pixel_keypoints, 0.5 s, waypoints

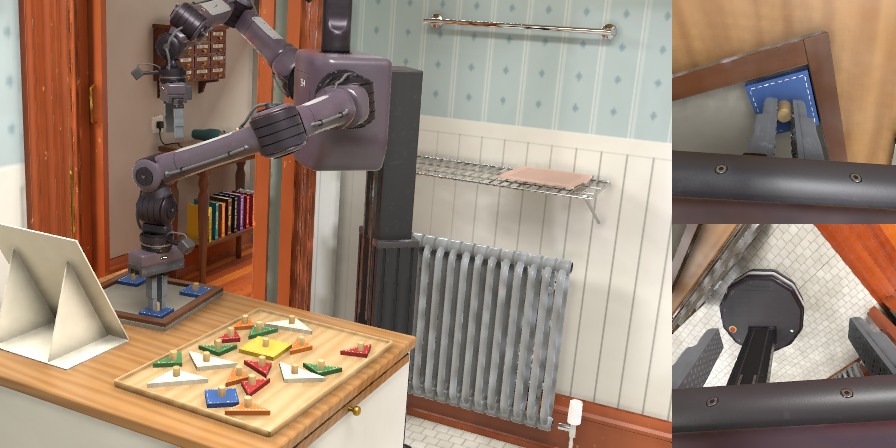R -409 -237 2199, -1 97 23, -37 -22 91, 110. L -379 168 1836, -6 97 25, -65 15 -74, 11. Base. Camera 682, 5 -97 -25

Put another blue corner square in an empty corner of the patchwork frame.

R337288500344364500334355500 L322539499313624497330617502 B500500500
